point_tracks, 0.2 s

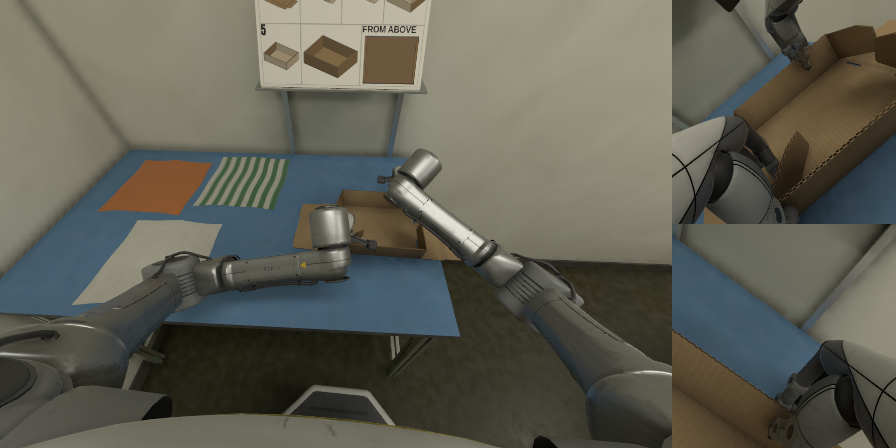R 192 -90 812, 0 61 79, 9 -79 61, 0, tips 17 41 134, 24 54 135, 5 54 136, -11 56 131. L 24 57 702, 0 64 77, -19 75 -63, 13, tips 16 -29 122, 18 -68 123, 7 -47 79, -11 -43 71. Base. Head 5 50. Camera 1413, 0 -64 -77
0: (401.3, 166.5, 0.718)
1: (393.8, 197.8, 0.806)
2: (393.4, 193.4, 0.819)
3: (0.017, 0.041, 0.134)
4: (0.024, 0.054, 0.135)
5: (0.005, 0.054, 0.136)
6: (-0.011, 0.056, 0.131)
10: (345.0, 215.0, 0.610)
11: (342.6, 248.0, 0.692)
12: (344.6, 238.7, 0.712)
13: (0.016, -0.029, 0.122)
14: (0.018, -0.068, 0.123)
15: (0.007, -0.047, 0.079)
16: (-0.011, -0.043, 0.071)
base: (0.000, 0.000, 0.000)
head: (0.086, 0.871)

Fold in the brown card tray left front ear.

0: (401.1, 168.0, 0.721)
1: (393.7, 199.0, 0.810)
2: (393.4, 194.6, 0.822)
3: (0.014, 0.073, 0.119)
4: (0.020, 0.036, 0.126)
5: (0.005, 0.043, 0.129)
6: (-0.011, 0.049, 0.128)
10: (348.3, 215.5, 0.610)
11: (345.7, 247.4, 0.694)
12: (347.2, 240.3, 0.710)
13: (0.016, -0.036, 0.121)
14: (0.019, -0.065, 0.121)
15: (0.007, -0.047, 0.076)
16: (-0.011, -0.043, 0.068)
